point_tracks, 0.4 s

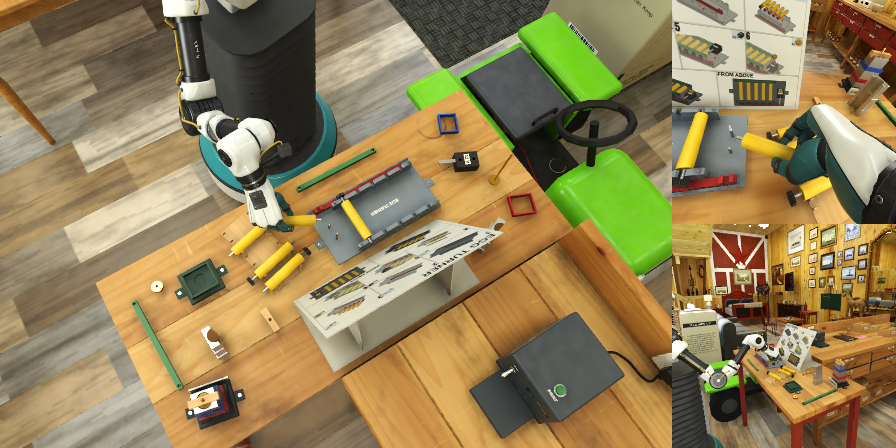R -109 -8 1308, 40 29 87, 9 93 -35, 9, tips 15 30 124, 15 63 125, 7 45 64, -10 42 56, -22 41 51. Base. Camera 1315, 3 -36 -93
0: (262.8, 203.2, 1.204)
1: (288.5, 213.8, 1.313)
2: (289.3, 225.1, 1.303)
3: (0.015, 0.030, 0.124)
4: (0.015, 0.063, 0.125)
5: (0.007, 0.045, 0.064)
6: (-0.010, 0.042, 0.056)
7: (-0.022, 0.041, 0.051)
base: (0.000, 0.000, 0.000)

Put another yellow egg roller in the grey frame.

0: (303.2, 185.8, 1.222)
1: (326.3, 209.7, 1.320)
2: (322.9, 216.8, 1.313)
3: (0.016, 0.044, 0.120)
4: (0.017, 0.050, 0.121)
5: (0.007, 0.045, 0.063)
6: (-0.011, 0.044, 0.055)
7: (-0.021, 0.041, 0.051)
